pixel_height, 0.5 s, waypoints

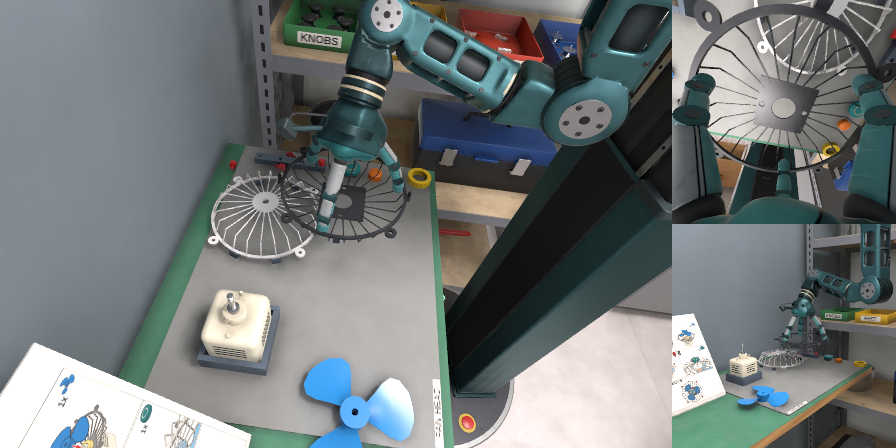R 48 437 430, -1 100 0, 37 0 93, 148, tips 0 -90 151, 77 45 150, -77 45 151. Base. Camera 578, 6 77 63, 100 -8 0

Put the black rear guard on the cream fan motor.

R341188140500500500500t500491495i511506493m490506494 B500500500
